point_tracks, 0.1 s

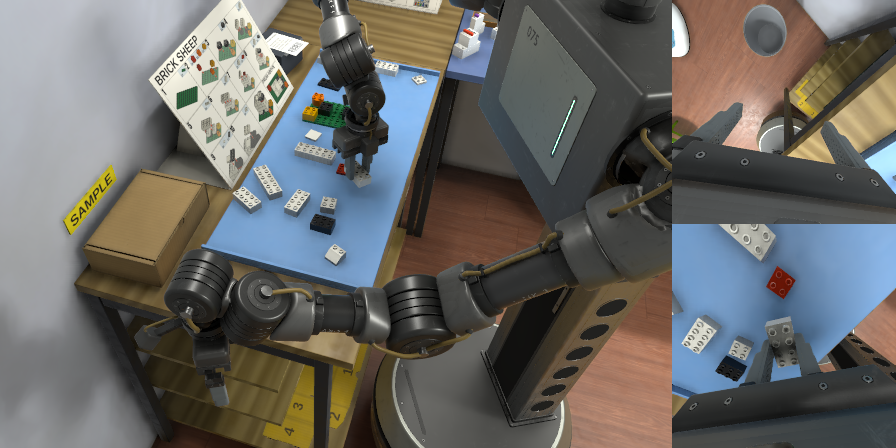R 48 -118 1254, -3 67 74, 86 -37 37, 30. L -183 219 890, -3 67 74, -18 -74 65, 110. Base. Camera 927, 3 -67 -75
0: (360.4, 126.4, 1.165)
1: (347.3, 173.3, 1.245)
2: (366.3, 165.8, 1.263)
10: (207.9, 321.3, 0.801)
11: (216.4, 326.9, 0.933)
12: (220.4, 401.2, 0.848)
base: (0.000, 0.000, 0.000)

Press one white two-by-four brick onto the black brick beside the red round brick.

0: (358.8, 108.4, 1.197)
1: (351.1, 152.3, 1.284)
2: (359.4, 150.5, 1.290)
10: (208.1, 321.3, 0.801)
11: (216.5, 327.0, 0.932)
12: (220.5, 401.3, 0.848)
